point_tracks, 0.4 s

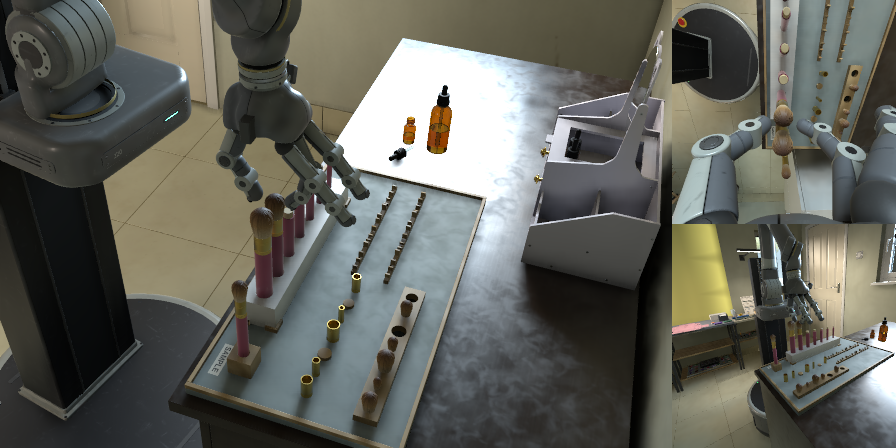R -88 -45 1060, 2 77 64, 94 20 -27, 34, tips 0 -29 176, 30 118 162, 0 28 178, -30 119 162. Base. Camera 865, 3 -77 -64
0: (265.7, 116.8, 0.984)
1: (254.4, 187.1, 1.067)
2: (289.9, 194.5, 1.053)
3: (0.000, -0.029, 0.176)
4: (0.030, 0.118, 0.162)
5: (0.000, 0.028, 0.178)
6: (-0.030, 0.119, 0.162)
base: (0.000, 0.000, 0.000)

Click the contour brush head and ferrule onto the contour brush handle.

0: (278.9, 105.7, 0.929)
1: (264.8, 180.6, 1.013)
2: (303.4, 188.7, 0.998)
3: (0.000, -0.030, 0.176)
4: (0.030, 0.123, 0.158)
5: (0.000, 0.027, 0.178)
6: (-0.030, 0.125, 0.157)
